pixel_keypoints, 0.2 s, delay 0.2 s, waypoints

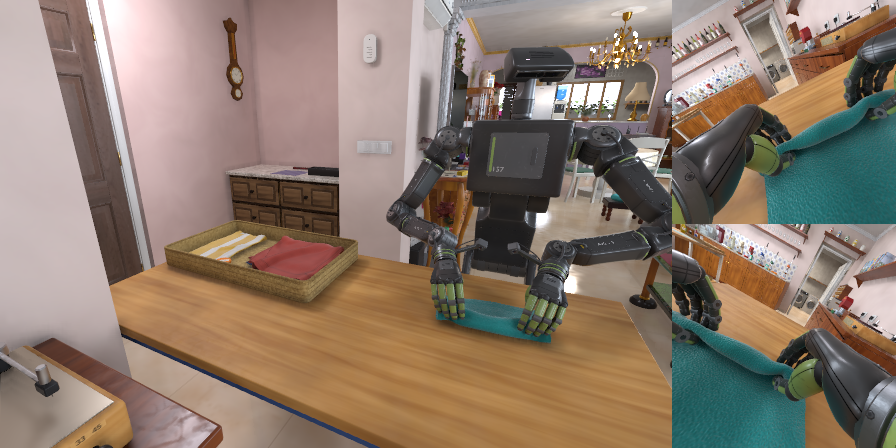R 307 222 830, 9 98 -18, -33 -14 -93, 19, tips 15 30 124, 21 63 125, 4 64 125, -13 59 122, -28 62 109. L 440 237 777, -42 91 3, 41 16 90, 17, tips 15 -30 124, 21 -63 125, 4 -62 125, -12 -59 122, -28 -61 109. Base. Camera 1295, -1 -95 -31

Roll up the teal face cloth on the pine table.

R615557486622623516622632496t500491500i500508500m500509500r500513500l501513500 L708578483685642516686652496t500508500i500492500m500491500r500486500l501486500 B501500500
